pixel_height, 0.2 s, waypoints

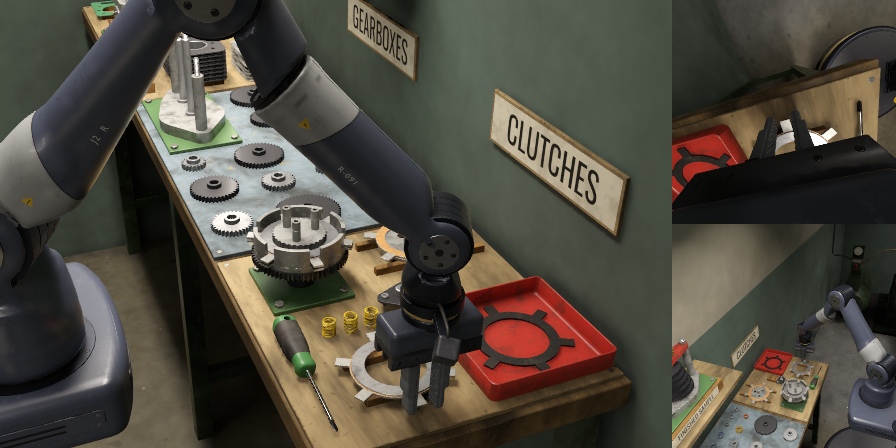R 102 691 775, -2 100 0, -93 -2 -37, 24. Base. Camera 715, 0 51 86, 100 0 0

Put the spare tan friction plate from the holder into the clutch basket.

R422398024500500499500
